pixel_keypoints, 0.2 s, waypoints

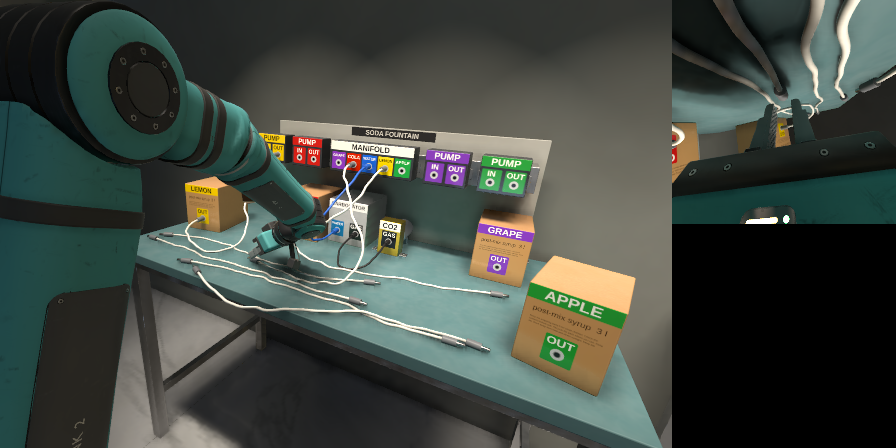R -221 80 944, -67 42 61, -58 22 -79, 20. Base. Camera 1198, 6 -95 -31

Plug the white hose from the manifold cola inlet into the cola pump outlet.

R444525507426547507415553507 B500500500
